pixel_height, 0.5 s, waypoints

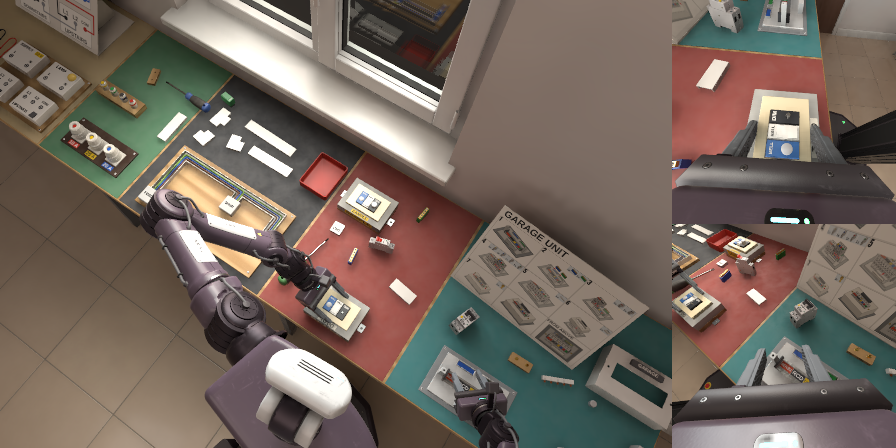R 334 1343 141, -9 71 70, 99 0 12, 50. L 8 1453 344, 58 71 -39, -56 0 -83, 75. Base. Camera 1508, 0 92 38, 100 -1 0

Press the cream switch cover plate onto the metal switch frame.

R466375165500500500500 L335306061501501503517 B500499500
